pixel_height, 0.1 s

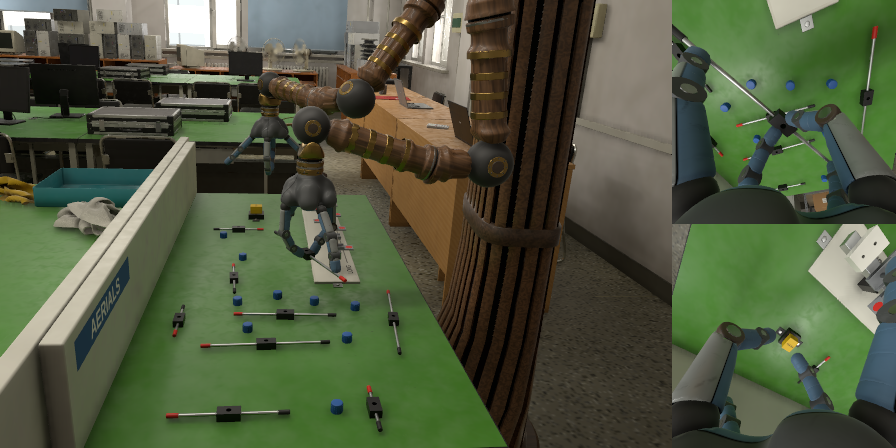R -209 461 1976, 0 100 0, -3 0 -100, 39, tips 0 -30 179, 145 0 157, 0 29 179, -145 0 159. L -45 478 1251, 0 100 -1, 85 1 52, 14, tips 0 16 176, 126 0 172, 0 -18 176, -125 0 172. Base. Camera 624, 1 31 95, 100 -4 0

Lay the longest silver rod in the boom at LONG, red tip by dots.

R269167162500500500499t500500500i500500500m500500500r499500499 L314240153501463500486t500465471i493500504m500550452r508500504 B500500500
